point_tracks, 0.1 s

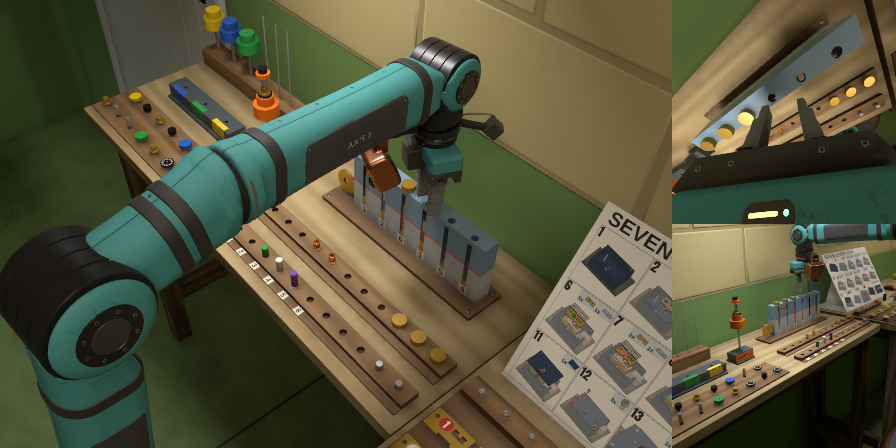R 146 -41 1090, 1 72 70, 26 67 -70, 36. Camera 885, -1 -72 -70
0: (434.1, 135.7, 1.007)
1: (421.1, 185.8, 1.110)
2: (433.8, 208.8, 1.071)

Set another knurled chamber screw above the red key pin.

0: (424.2, 159.7, 0.967)
1: (411.7, 209.3, 1.070)
2: (424.6, 234.1, 1.031)
